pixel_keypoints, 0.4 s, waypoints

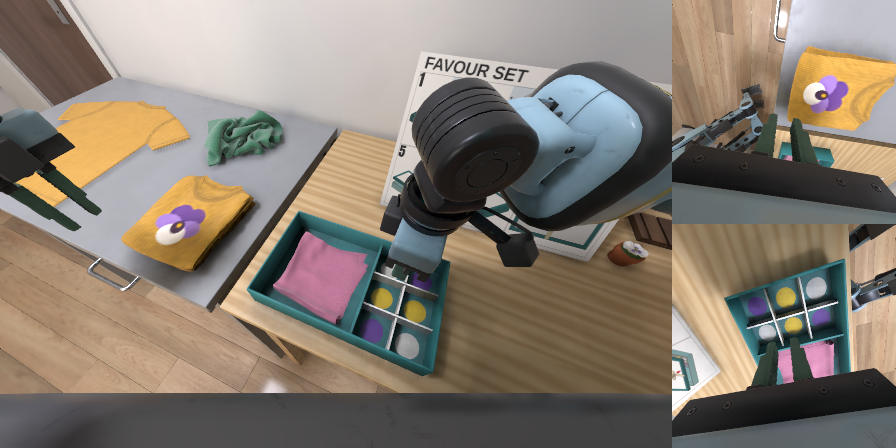R 99 59 359, -1 59 81, -44 72 -53, 18. L -357 -14 338, 15 65 75, 43 -72 54, 20. Base. Head 0 53. Camera 433, 0 -60 -80

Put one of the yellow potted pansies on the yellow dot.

R590481501569543500562574499 L139365502257469500229499500 B492551439 E500498
